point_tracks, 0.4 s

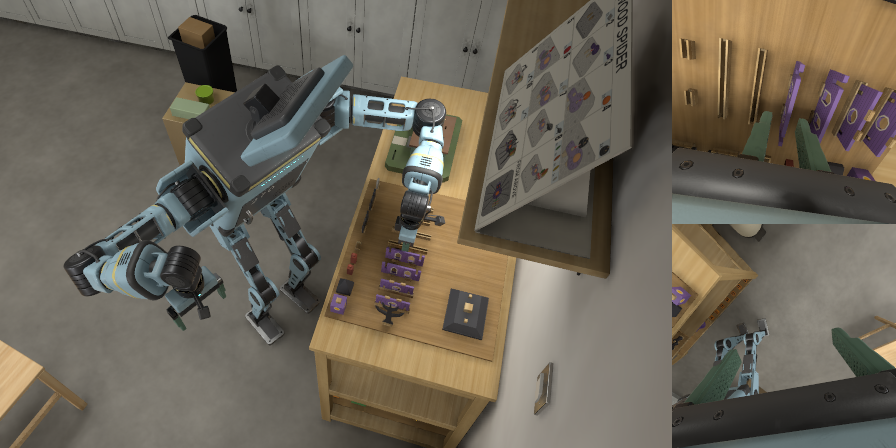R -326 207 1371, 2 56 83, -72 59 -37, 110. L 225 60 1783, 0 55 83, -28 80 -53, 30. Base. Camera 1634, -1 -56 -83
0: (189.5, 285.2, 1.271)
1: (222.2, 291.2, 1.395)
2: (179.0, 325.5, 1.346)
10: (410.2, 220.8, 1.683)
11: (404.2, 248.4, 1.770)
12: (407.6, 235.5, 1.797)
base: (0.000, 0.000, 0.000)

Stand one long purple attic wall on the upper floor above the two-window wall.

0: (189.4, 284.9, 1.271)
1: (222.2, 291.0, 1.395)
2: (179.0, 325.3, 1.346)
10: (409.0, 225.7, 1.691)
11: (403.3, 253.1, 1.777)
12: (406.7, 240.2, 1.803)
